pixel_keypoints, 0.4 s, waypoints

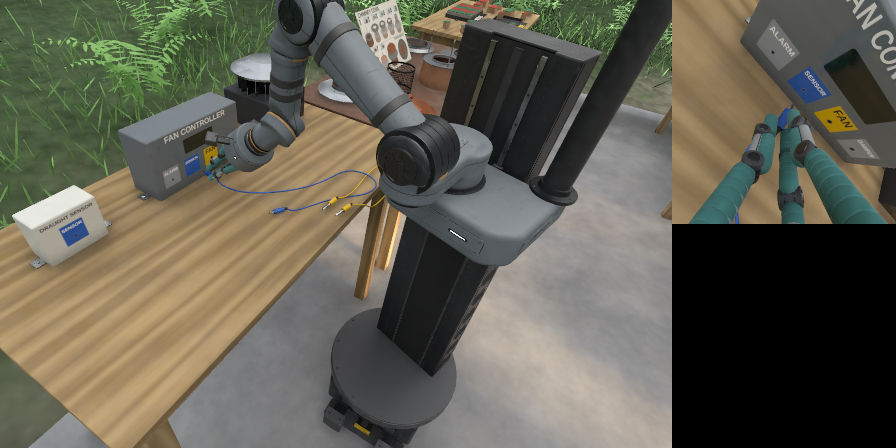R -315 -135 1012, -69 24 68, -54 -80 -27, 15. Base. Camera 1477, 8 -75 -66

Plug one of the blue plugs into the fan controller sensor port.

R394397506375424507370415512 B500500500
